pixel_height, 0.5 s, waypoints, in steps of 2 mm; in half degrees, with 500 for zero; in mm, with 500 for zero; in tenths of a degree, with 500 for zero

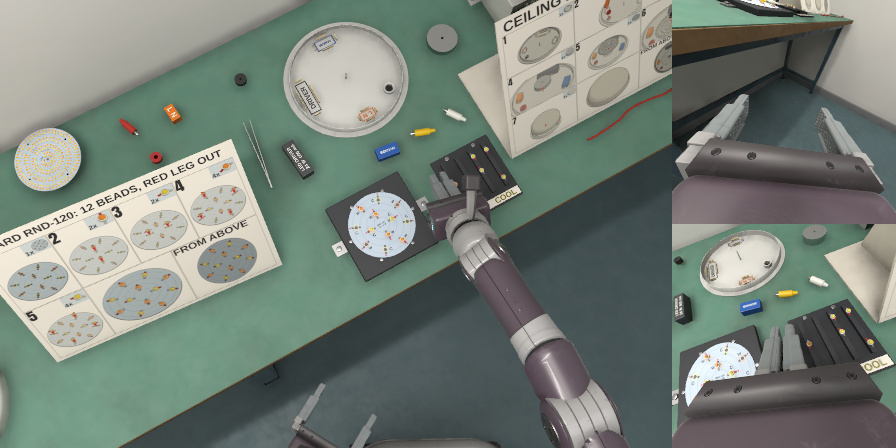R 177 1363 430, -22 61 76, 96 0 28, 7. L 10 1479 51, 50 26 83, 86 -2 -51, 94. Base. Camera 2218, 0 97 25, 100 0 0

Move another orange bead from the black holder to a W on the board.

R424188427500525500501 L344406369 B500500500
